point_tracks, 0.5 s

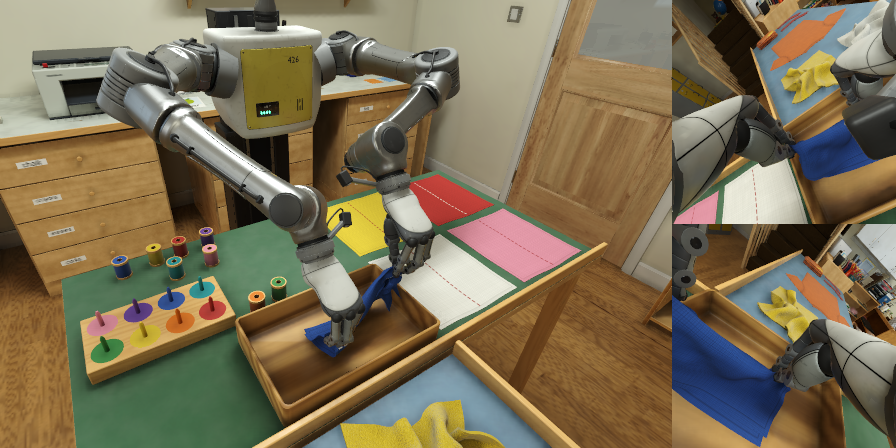R 9 193 680, -4 84 54, 54 47 -70, 0, tips 17 44 134, 26 54 136, 4 53 135, -11 51 131. L 122 83 738, -4 84 55, -54 -48 69, 0, tips 17 -44 135, 26 -55 136, 6 -53 136, -11 -52 131. Base. Camera 1360, 4 -84 -55
0: (343.5, 280.7, 0.615)
1: (337.1, 328.3, 0.687)
2: (343.3, 335.8, 0.673)
3: (0.017, 0.044, 0.134)
4: (0.026, 0.054, 0.136)
5: (0.004, 0.053, 0.135)
6: (-0.011, 0.051, 0.131)
10: (407.2, 213.2, 0.673)
11: (395.0, 263.4, 0.745)
12: (401.8, 269.2, 0.731)
13: (0.017, -0.044, 0.135)
14: (0.026, -0.055, 0.136)
15: (0.006, -0.053, 0.136)
16: (-0.011, -0.052, 0.131)
base: (0.000, 0.000, 0.000)

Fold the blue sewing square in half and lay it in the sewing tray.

0: (334.4, 269.9, 0.592)
1: (328.6, 320.1, 0.664)
2: (334.8, 327.8, 0.651)
3: (0.023, 0.085, 0.111)
4: (0.018, 0.028, 0.122)
5: (0.005, 0.043, 0.128)
6: (-0.011, 0.052, 0.132)
10: (406.7, 212.4, 0.661)
11: (394.4, 263.5, 0.733)
12: (401.3, 269.4, 0.719)
13: (0.023, -0.087, 0.110)
14: (0.018, -0.030, 0.123)
15: (0.005, -0.039, 0.128)
